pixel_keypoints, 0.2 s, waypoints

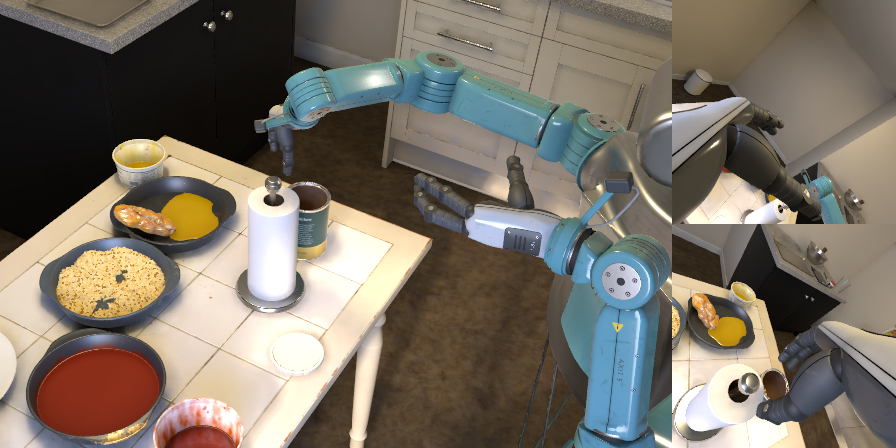R -99 -126 1625, -7 76 64, -29 -63 72, 60, tips 15 9 125, 22 84 126, 4 84 125. L 159 -59 1049, -28 -63 73, 96 -23 18, 96, tips 15 12 123, 21 -106 124, 4 -106 125. Camera 2040, 6 -77 -64

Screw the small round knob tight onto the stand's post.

R470314492480415494454380491t500500500i500500500m500500500 L674520500
